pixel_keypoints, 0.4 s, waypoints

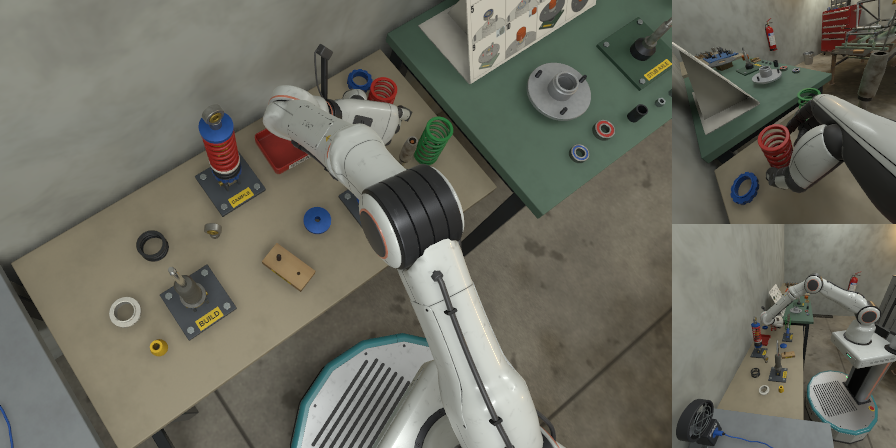R 97 -263 1174, 18 -38 91, 93 36 -3, 46, tips 22 20 177, 22 113 178, 9 62 105, -14 57 94, -30 55 85. Camera 1092, 9 -32 -94

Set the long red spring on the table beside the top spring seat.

R537335500532313500554325500t500511500i500490500m500500500r500500499l501500500
